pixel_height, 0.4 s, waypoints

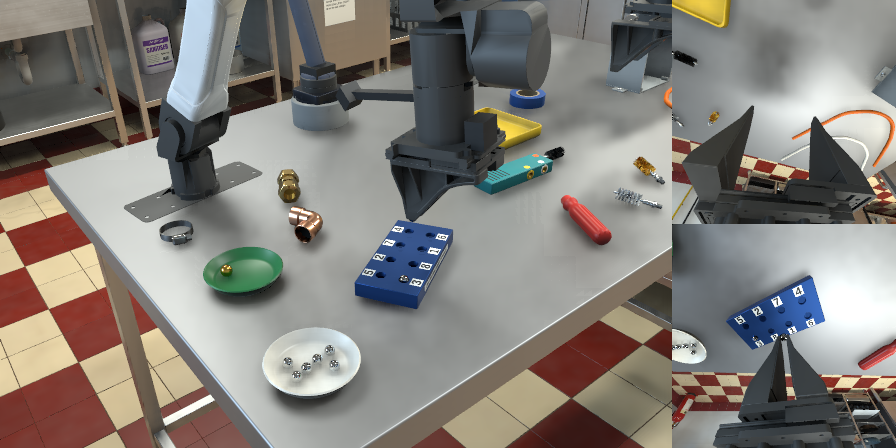R 67 340 605, 7 100 -5, 62 0 78, 8. L 437 301 981, 0 100 -3, 69 2 73, 75. Camera 413, -3 51 86, 100 5 0

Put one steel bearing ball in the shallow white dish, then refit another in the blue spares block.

R320269075498539497492
